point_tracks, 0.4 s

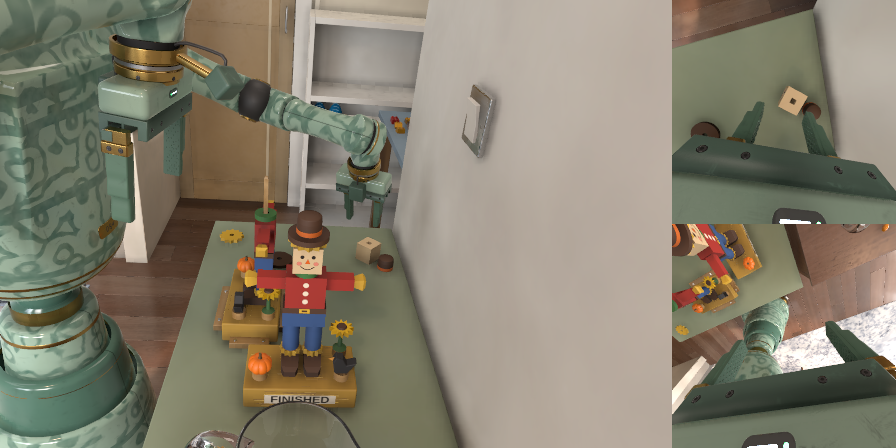R -202 -43 547, -17 86 48, -12 47 -87, 110. L 61 -16 1133, 2 75 66, 91 26 -33, 54. Base. Camera 635, 8 -87 -48
0: (148.4, 73.3, 0.489)
1: (173.6, 162.0, 0.604)
2: (120.0, 210.4, 0.490)
10: (362.9, 172.3, 1.054)
11: (377.6, 220.0, 1.121)
12: (347.2, 211.6, 1.145)
base: (0.000, 0.000, 0.000)

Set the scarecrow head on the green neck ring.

0: (148.2, 73.1, 0.489)
1: (173.4, 161.8, 0.604)
2: (119.8, 210.1, 0.490)
10: (368.7, 173.4, 1.062)
11: (381.0, 219.8, 1.135)
12: (346.6, 215.7, 1.141)
